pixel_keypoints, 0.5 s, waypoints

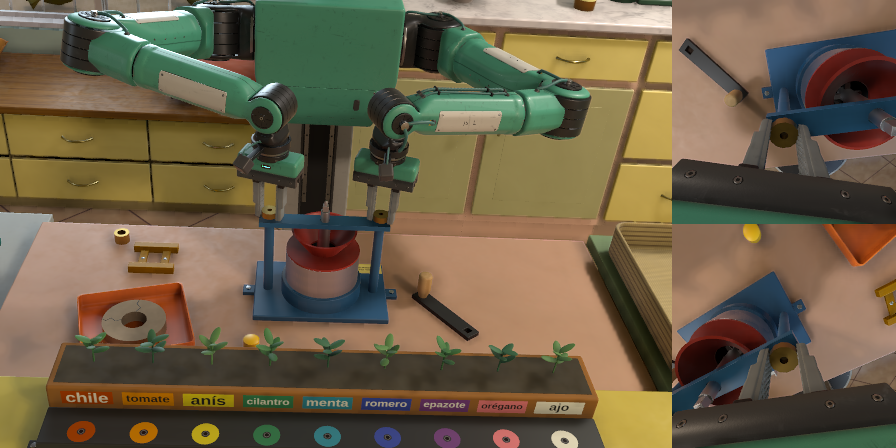R -122 -24 1490, -6 83 56, -95 -21 21, 29. L 84 -18 1503, -6 83 56, -96 -21 20, 28. Base. Camera 1791, 6 -83 -56

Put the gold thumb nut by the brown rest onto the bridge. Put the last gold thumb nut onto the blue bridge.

R435393501444490491423467511 L550401500531472510555497489 B500500500
